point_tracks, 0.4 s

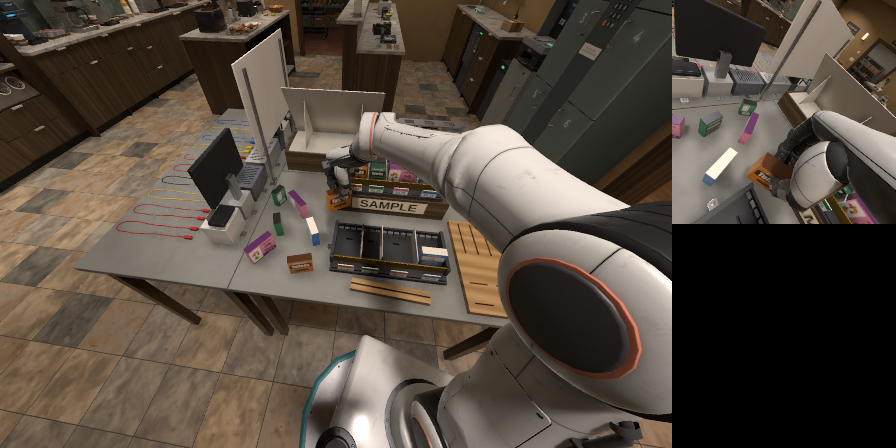R 10 -111 737, -1 63 78, -41 -71 57, 22, tips 22 43 176, 34 86 178, 9 86 178, -15 61 79, -31 59 72. Base. Camera 712, 0 -63 -77
0: (338.9, 158.0, 0.643)
1: (340.6, 193.3, 0.725)
2: (335.3, 185.2, 0.749)
3: (0.022, 0.043, 0.176)
4: (0.034, 0.086, 0.178)
5: (0.009, 0.086, 0.178)
6: (-0.015, 0.061, 0.079)
7: (-0.031, 0.059, 0.072)
base: (0.000, 0.000, 0.000)

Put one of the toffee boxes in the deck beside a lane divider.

0: (347.2, 173.7, 0.634)
1: (346.2, 206.8, 0.717)
2: (345.4, 200.7, 0.735)
3: (0.024, 0.063, 0.171)
4: (0.032, 0.077, 0.175)
5: (0.008, 0.075, 0.173)
7: (-0.030, 0.059, 0.072)
